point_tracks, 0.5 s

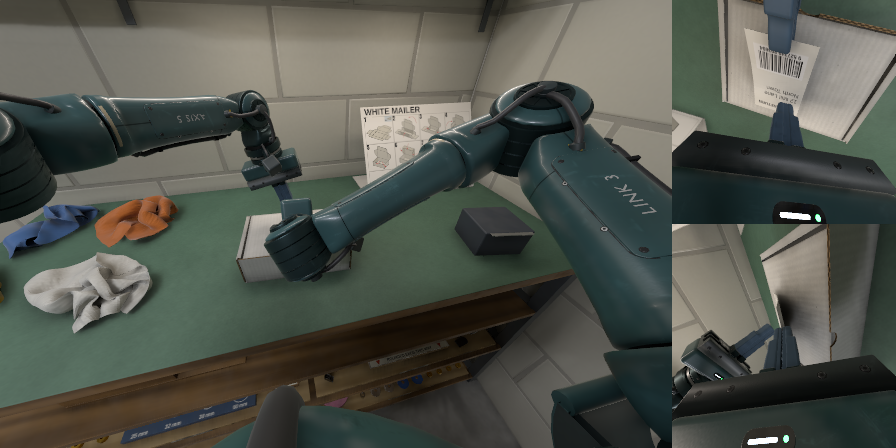R -74 2 464, -15 -12 98, 9 99 14, 0. L -108 -42 525, 24 75 62, -96 29 2, 0. Base. Camera 1246, 0 -80 -61
0: (298.6, 234.0, 0.346)
1: (298.7, 219.4, 0.463)
2: (299.7, 228.9, 0.465)
10: (267.0, 157.3, 0.451)
11: (284.8, 206.2, 0.526)
12: (292.9, 203.7, 0.525)
base: (0.000, 0.000, 0.000)

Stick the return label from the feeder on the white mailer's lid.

0: (300.2, 249.1, 0.356)
1: (299.5, 227.6, 0.472)
2: (301.3, 243.8, 0.476)
10: (277.6, 171.4, 0.473)
11: (293.3, 216.4, 0.547)
12: (301.1, 214.0, 0.547)
